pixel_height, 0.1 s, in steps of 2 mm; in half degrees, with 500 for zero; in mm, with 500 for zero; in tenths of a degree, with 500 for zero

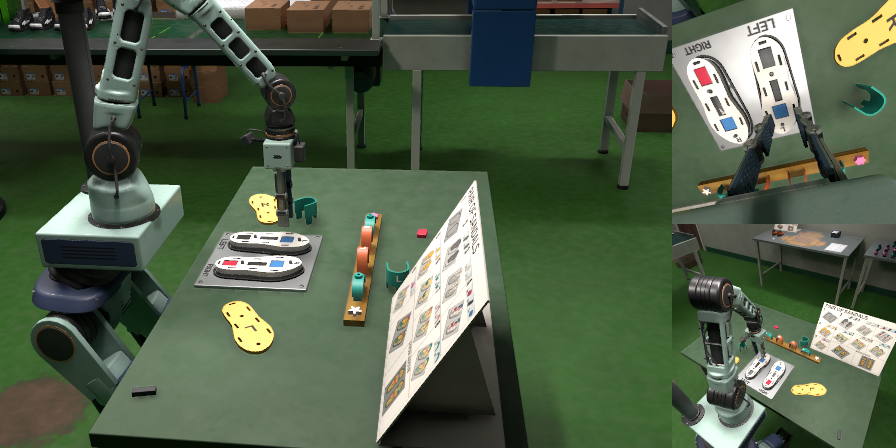R -132 704 1527, 0 100 0, 12 0 99, 37. Base. Camera 1616, -1 43 90, 100 3 0

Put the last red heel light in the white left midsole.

R284212456 B497515500
